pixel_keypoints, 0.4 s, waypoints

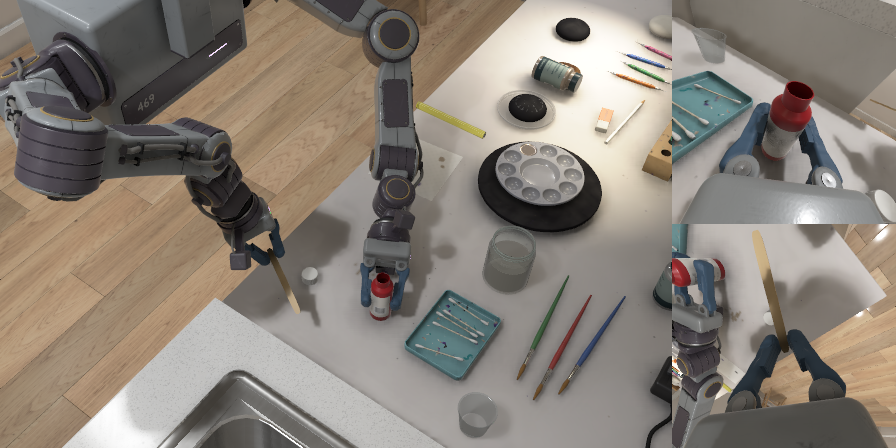R -101 43 1187, 36 58 73, -88 48 6, 9. L 69 114 1194, -14 87 -47, -99 -11 10, 28. Base. Camera 1025, 0 -65 -76

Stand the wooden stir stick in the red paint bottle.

R408464465459518469446525475 L552507500538608499550611501 B500500500
